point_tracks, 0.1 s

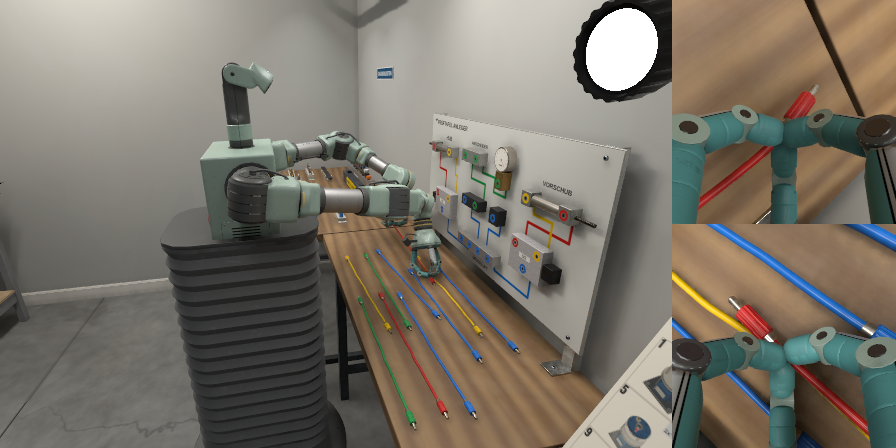R 300 166 1230, 11 99 -12, -12 13 98, 1, tips 0 -7 133, 9 3 136, -9 3 136. L 224 0 1547, -4 66 75, -15 -74 65, 0, tips 0 6 133, 8 -4 133, -8 -5 133. Base. Camera 610, -4 -93 -35
0: (423.9, 237.9, 1.244)
1: (430.4, 275.2, 1.220)
2: (428.0, 275.2, 1.241)
3: (0.000, -0.007, 0.133)
4: (0.009, 0.003, 0.136)
5: (-0.009, 0.003, 0.136)
10: (395.7, 202.1, 1.458)
11: (390.4, 221.2, 1.554)
12: (391.6, 225.0, 1.541)
13: (0.000, 0.006, 0.133)
14: (0.008, -0.004, 0.133)
15: (-0.008, -0.005, 0.133)
base: (0.000, 0.000, 0.000)

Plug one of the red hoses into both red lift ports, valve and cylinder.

0: (425.1, 239.4, 1.242)
1: (432.5, 276.9, 1.209)
2: (428.1, 276.9, 1.246)
3: (0.000, 0.011, 0.116)
4: (-0.021, -0.013, 0.103)
5: (0.021, -0.013, 0.103)
10: (395.8, 202.0, 1.460)
11: (389.7, 219.1, 1.564)
12: (392.3, 226.9, 1.536)
13: (0.000, -0.013, 0.114)
14: (-0.019, 0.011, 0.103)
15: (0.020, 0.011, 0.103)
